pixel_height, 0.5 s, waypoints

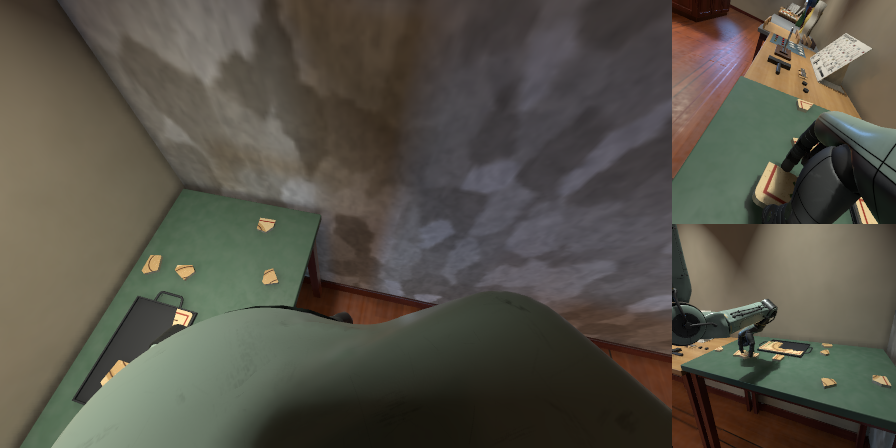R -344 880 -29, 16 98 -8, -48 0 -88, 31, tips 19 22 149, 19 89 150, 8 54 76, -14 51 68. Base. Camera 945, 0 85 53, 100 0 0

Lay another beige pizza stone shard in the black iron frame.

R160413095500577501485t500510499i501490499m500500500r500500500 B500500500
